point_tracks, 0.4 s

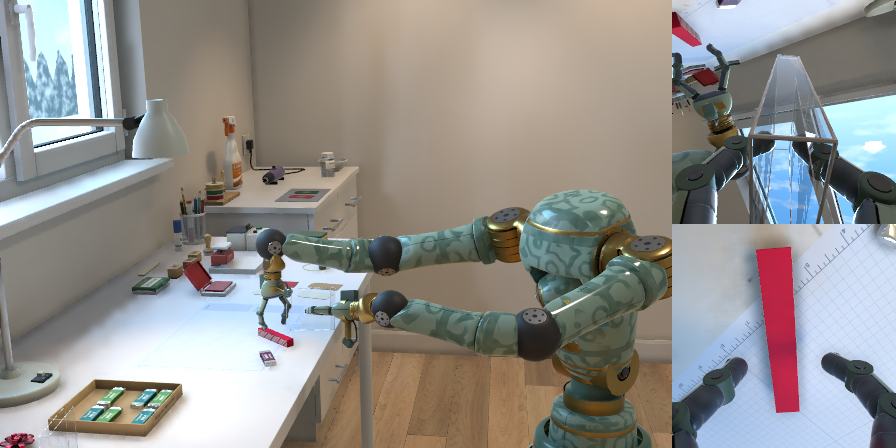R -131 211 1802, 2 98 22, -77 15 -62, 36, tips 0 -24 97, 0 24 97. L -44 164 1580, -81 9 58, -59 -15 -79, 8, tips 0 9 95, 0 -9 96. Camera 636, -3 -98 -22
0: (271.4, 267.6, 1.776)
1: (284.1, 318.9, 1.819)
2: (262.6, 324.8, 1.784)
3: (0.000, -0.024, 0.097)
4: (0.000, 0.024, 0.097)
10: (364.7, 309.0, 1.510)
11: (307.1, 310.1, 1.569)
12: (316.2, 311.1, 1.591)
13: (0.000, 0.009, 0.095)
14: (0.000, -0.009, 0.096)

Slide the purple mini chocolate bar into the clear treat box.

0: (270.7, 264.5, 1.705)
1: (282.8, 318.8, 1.746)
2: (257.8, 322.7, 1.720)
4: (0.000, 0.023, 0.097)
10: (373.8, 311.2, 1.499)
11: (316.4, 313.2, 1.560)
12: (322.8, 312.3, 1.576)
13: (0.000, -0.011, 0.082)
14: (0.000, 0.021, 0.073)
